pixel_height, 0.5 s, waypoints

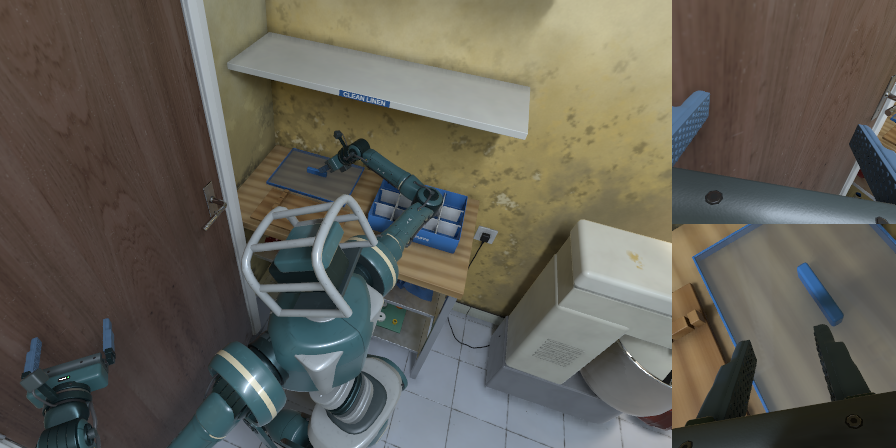R 14 939 1191, -52 73 43, 64 0 77, 46. L -475 723 357, -40 7 92, 92 5 39, 110. Base. Camera 1066, 4 73 69, 100 -5 0

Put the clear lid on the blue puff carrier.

R316162077501462500497 L072334344
